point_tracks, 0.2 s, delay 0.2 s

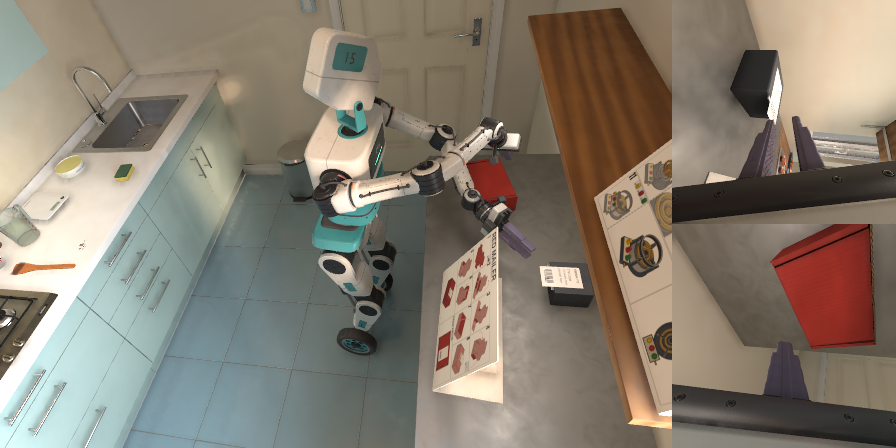R 627 -246 1549, 55 21 81, -80 -15 58, 0. L 618 87 1369, 56 67 -49, 7 -63 -77, 26. Base. Camera 1279, -17 -66 -73
0: (499.9, 143.3, 1.452)
1: (510.6, 155.3, 1.543)
2: (504.9, 155.0, 1.555)
10: (499.5, 225.1, 1.428)
11: (530.4, 245.9, 1.351)
12: (524.4, 254.2, 1.387)
base: (0.000, 0.000, 0.000)

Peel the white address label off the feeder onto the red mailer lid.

0: (500.0, 143.3, 1.450)
1: (510.7, 155.3, 1.542)
2: (505.0, 155.0, 1.553)
10: (510.1, 240.2, 1.417)
11: (542.2, 262.0, 1.341)
12: (535.8, 269.9, 1.376)
